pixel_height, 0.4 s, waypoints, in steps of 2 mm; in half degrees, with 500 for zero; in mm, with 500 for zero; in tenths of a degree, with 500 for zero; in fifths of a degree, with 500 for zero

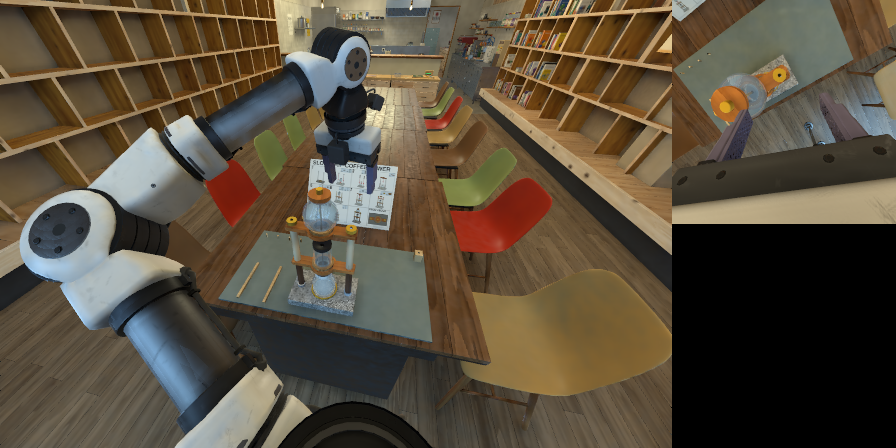R 32 250 440, 11 97 20, 87 0 -49, 80. Base. Head 10 40. Camera 1474, 0 64 77, 100 0 0

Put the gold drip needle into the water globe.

R378191612499500500500 B500500500 E499500
